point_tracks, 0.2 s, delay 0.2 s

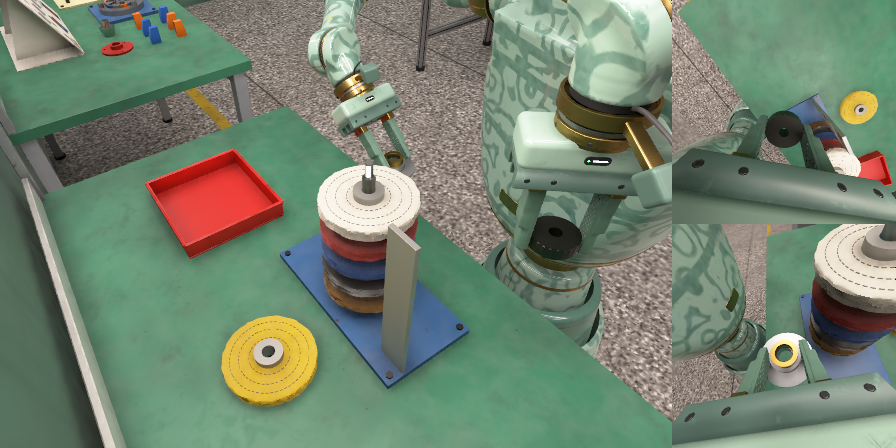R 100 -114 821, 49 87 5, -77 46 -44, 41. L 207 12 449, 5 71 70, -99 -8 14, 45. Base. Camera 675, -4 -72 -70
0: (358.6, 96.6, 0.815)
1: (404.7, 150.5, 0.834)
2: (379.6, 164.5, 0.807)
10: (595.6, 127.4, 0.365)
11: (516.9, 232.4, 0.454)
12: (589.1, 237.9, 0.444)
base: (0.000, 0.000, 0.000)

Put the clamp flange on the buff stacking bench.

0: (359.7, 140.7, 0.898)
1: (401.1, 188.2, 0.919)
2: (383.5, 200.5, 0.895)
10: (595.6, 126.8, 0.365)
11: (522.4, 232.5, 0.453)
12: (583.4, 237.2, 0.445)
